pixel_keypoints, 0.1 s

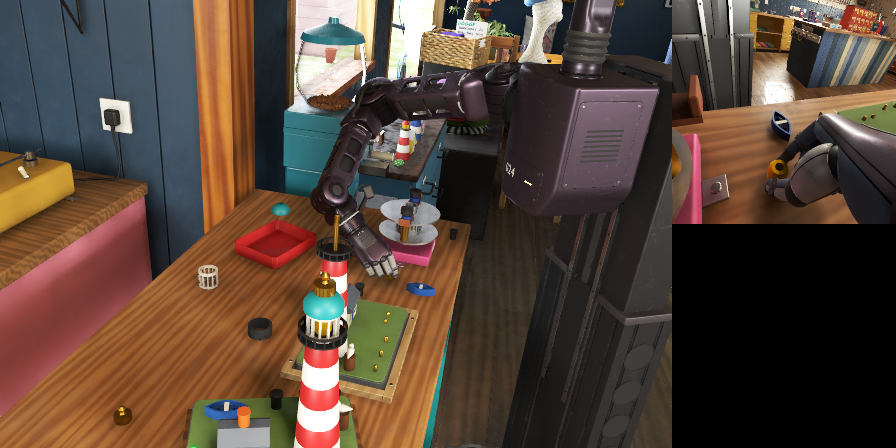R 111 98 1264, 39 70 60, 48 41 -78, 6, tips 13 26 105, 13 54 105, 5 37 61, -8 34 54, -18 33 49. Base. Camera 652, 5 -90 -44

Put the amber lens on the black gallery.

R532509500549565498554572502t501514495i501487496m500500497r500500498l501500499 B500500500
